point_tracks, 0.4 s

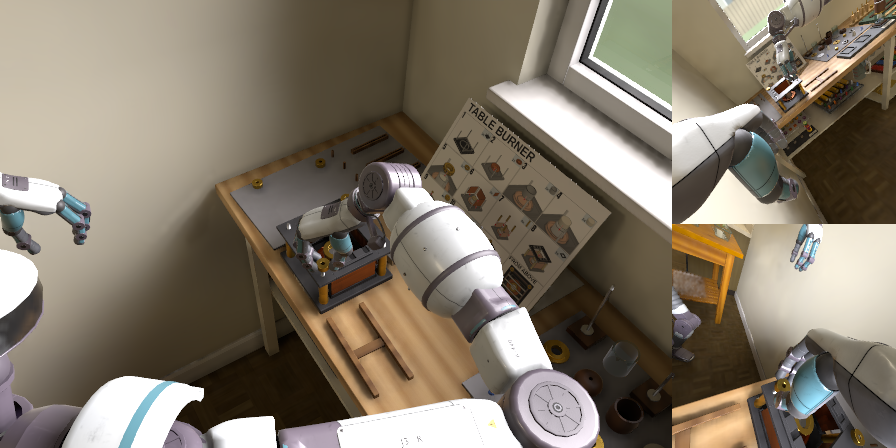R -24 75 1196, 0 66 75, -97 -19 17, 18, tips 21 38 153, 34 76 154, 9 77 154. L -519 29 1105, 1 66 75, -93 28 -23, 58, tips 21 -19 153, 30 -97 154, 6 -97 155. Base. Camera 1100, 0 -66 -75
0: (321.7, 221.0, 1.105)
1: (332.0, 262.6, 1.193)
2: (313.7, 258.9, 1.199)
3: (0.021, 0.038, 0.153)
4: (0.034, 0.076, 0.154)
5: (0.009, 0.077, 0.154)
10: (28.6, 193.6, 1.015)
11: (32.1, 244.8, 1.096)
12: (76.0, 232.7, 1.114)
13: (0.021, -0.019, 0.153)
14: (0.030, -0.097, 0.154)
15: (0.006, -0.097, 0.155)
base: (0.000, 0.000, 0.000)

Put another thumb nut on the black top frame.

0: (321.3, 223.5, 1.112)
1: (328.0, 263.9, 1.200)
2: (317.0, 261.7, 1.204)
3: (0.023, 0.057, 0.147)
4: (0.032, 0.068, 0.152)
5: (0.009, 0.068, 0.150)
10: (28.8, 193.6, 1.015)
11: (32.2, 244.8, 1.096)
12: (76.0, 232.8, 1.114)
13: (0.022, -0.019, 0.153)
14: (0.030, -0.098, 0.155)
15: (0.006, -0.097, 0.154)
